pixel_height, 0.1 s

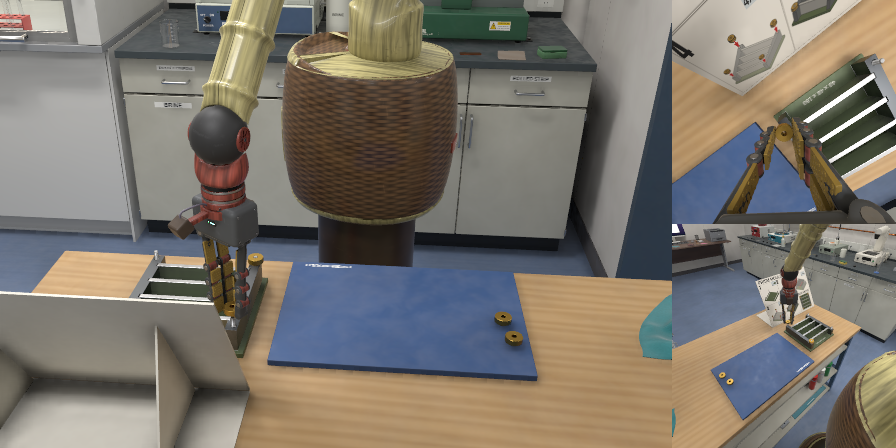R -160 652 946, 0 100 0, -77 0 63, 26. Base. Camera 749, 0 48 88, 100 0 0

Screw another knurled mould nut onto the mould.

R230303092500500500474 B500500500
